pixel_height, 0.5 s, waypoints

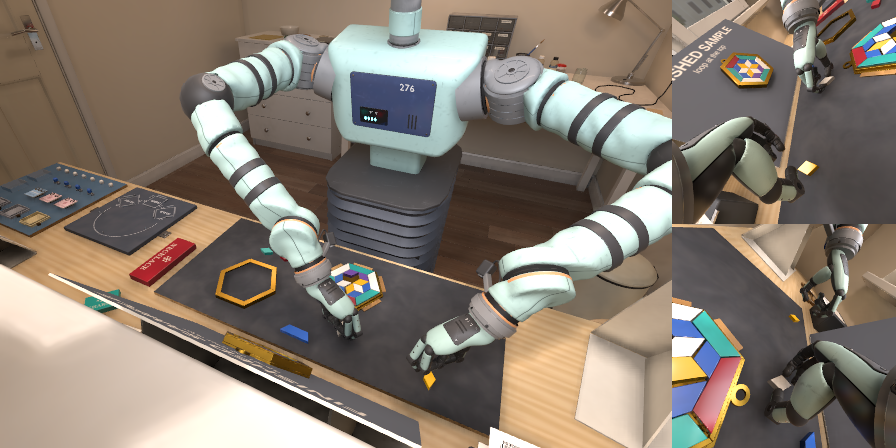R 14 534 403, 2 100 -2, 68 -3 -74, 11, tips 14 23 90, 15 56 92, 5 37 62. L 156 490 305, -3 100 -1, 96 4 28, 15, tips 14 -21 91, 15 -58 92, 5 -37 62. Base. Camera 543, 1 59 81, 100 -1 0

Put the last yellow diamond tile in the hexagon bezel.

R339331007500500500495t501503500i501493499m500500500 L433366053500500500501t500500500i500500500m500500500 B500500500
